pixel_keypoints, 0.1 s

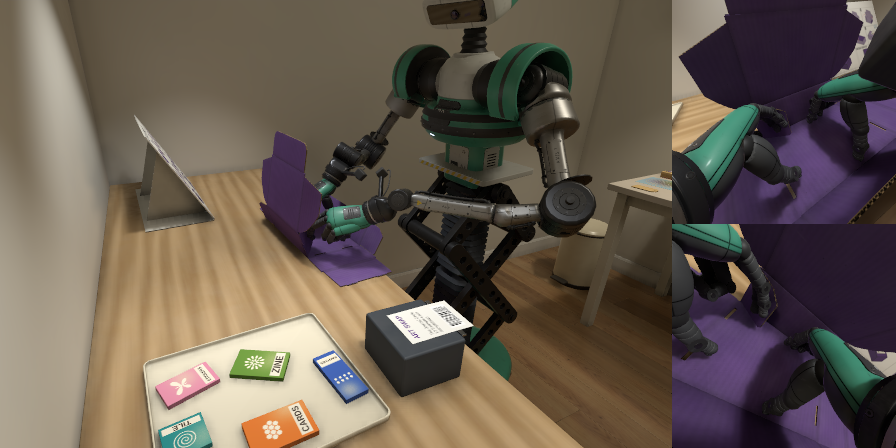R -58 14 1131, -3 92 38, -88 16 -45, 96, tips 15 -9 123, 21 105 125, 4 106 125, -12 107 121, -28 103 103. L -20 29 1041, -36 57 74, 93 14 34, 67, tips 15 -6 124, 24 -88 125, 6 -88 125, -10 -40 66, -22 -39 60. Base. Camera 475, 1 -92 -39

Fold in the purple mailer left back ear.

R478449502496504503459516504t500501500i500502499m501501501r500500500l500501499 L512477487512520492477515490t500500501i500500500m500500500r500500500l501500500 B500500500
